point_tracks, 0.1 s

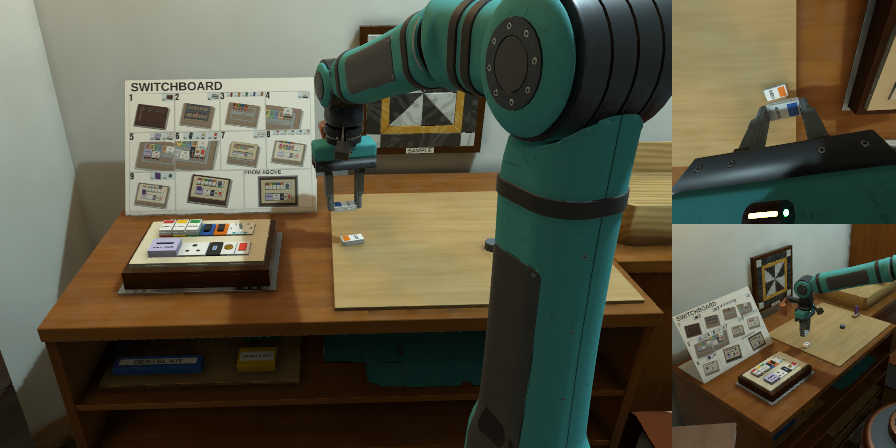R 15 -41 1047, 1 89 46, -98 10 -17, 42. Camera 1318, -1 -89 -46
0: (342.7, 140.3, 0.992)
1: (359.1, 199.5, 1.052)
2: (326.9, 202.7, 1.041)

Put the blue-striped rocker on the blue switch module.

0: (320.0, 140.4, 0.990)
1: (335.1, 202.4, 1.040)
2: (308.1, 200.5, 1.049)
